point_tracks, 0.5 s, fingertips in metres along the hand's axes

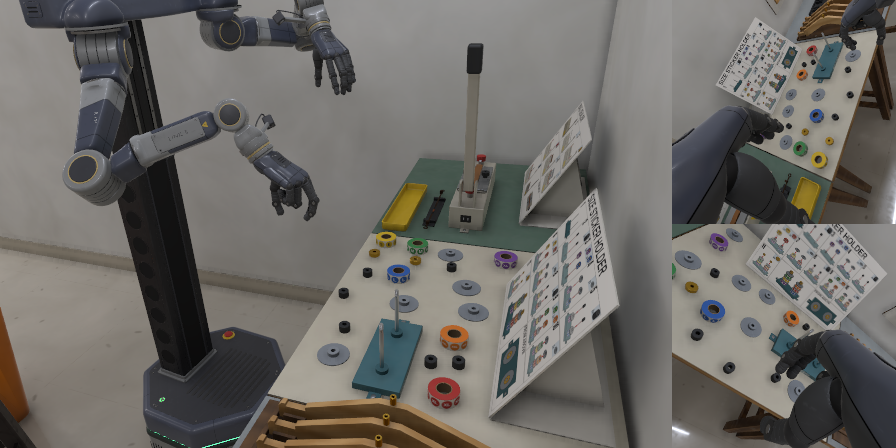R -90 -28 1115, 5 89 45, 94 12 -33, 50, tips 15 14 124, 23 77 126, 7 80 125, -10 40 66, -21 39 60. L -20 -360 1349, 5 89 45, -48 -37 80, 96, tips 15 12 123, 21 -106 124, 4 -106 125, -13 -107 122, -28 -104 102. Base. Camera 697, -5 -89 -45
0: (288.3, 157.4, 1.061)
1: (278.6, 208.5, 1.126)
2: (307.9, 212.0, 1.103)
3 thumb: (0.015, 0.014, 0.124)
4 index: (0.023, 0.077, 0.126)
5 middle: (0.007, 0.080, 0.125)
6 ring: (-0.010, 0.040, 0.066)
7 little: (-0.021, 0.039, 0.060)
10: (324.5, 36.8, 1.296)
11: (317.2, 81.8, 1.395)
12: (338.0, 88.8, 1.303)
13 thumb: (0.015, 0.012, 0.123)
14 index: (0.021, -0.106, 0.124)
15 middle: (0.004, -0.106, 0.125)
16 ring: (-0.013, -0.107, 0.122)
17 little: (-0.028, -0.104, 0.102)
base: (0.000, 0.000, 0.000)

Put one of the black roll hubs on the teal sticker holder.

0: (320.4, 200.2, 1.106)
1: (310.6, 249.1, 1.162)
2: (337.6, 248.9, 1.156)
3 thumb: (0.015, 0.018, 0.124)
4 index: (0.023, 0.076, 0.126)
5 middle: (0.006, 0.076, 0.125)
7 little: (-0.021, 0.039, 0.059)
10: (324.5, 36.8, 1.296)
11: (317.2, 81.9, 1.396)
12: (338.0, 88.9, 1.303)
